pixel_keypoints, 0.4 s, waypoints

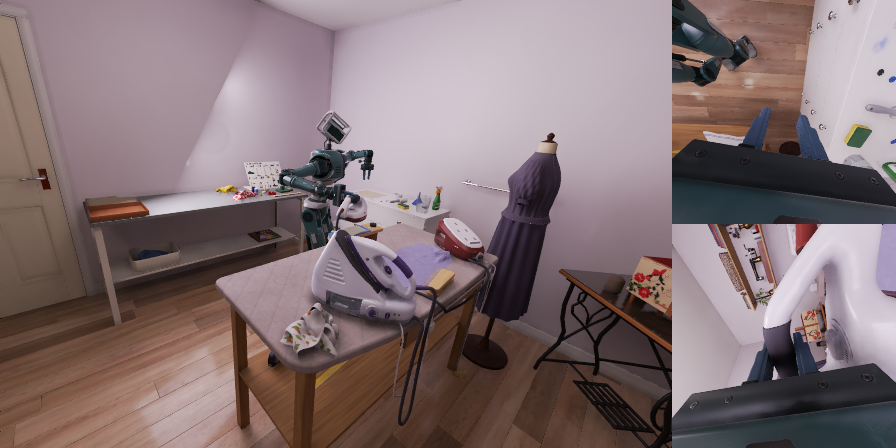R 95 -125 1406, 82 25 -51, -7 93 35, 26. L 259 -392 2400, -6 93 36, 83 -15 53, 38. Base. Camera 1536, 8 -94 -34

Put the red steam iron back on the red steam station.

R498433457521436474520442469 L530410501532430500526431500 B500500500
